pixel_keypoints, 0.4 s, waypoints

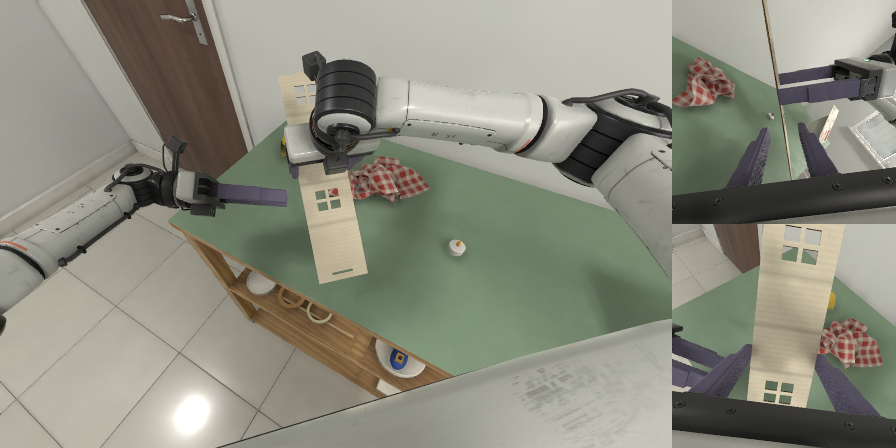R -27 -112 542, -14 6 99, 97 -19 15, 99. L -108 -50 537, 99 7 13, 14 -6 -99, 44. Base. Head -14 52. Camera 1348, 0 -61 -79

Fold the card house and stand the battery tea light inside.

R494383500459420501512408499 L412457516 B500500500 E500500
